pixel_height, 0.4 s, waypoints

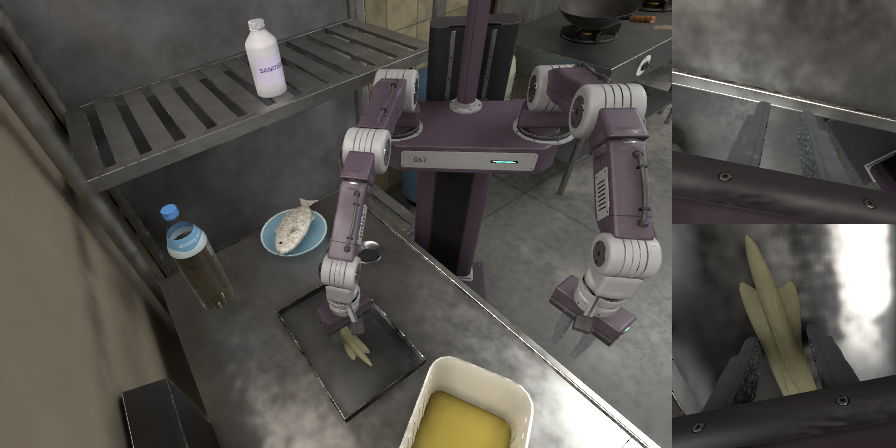R -63 817 461, -5 100 3, -84 -2 -54, 45. L 375 717 363, 0 100 0, -54 0 84, 28. Camera 834, -8 69 72, 99 11 0

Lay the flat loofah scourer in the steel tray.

R347335018500500500540 L567342117500500500540
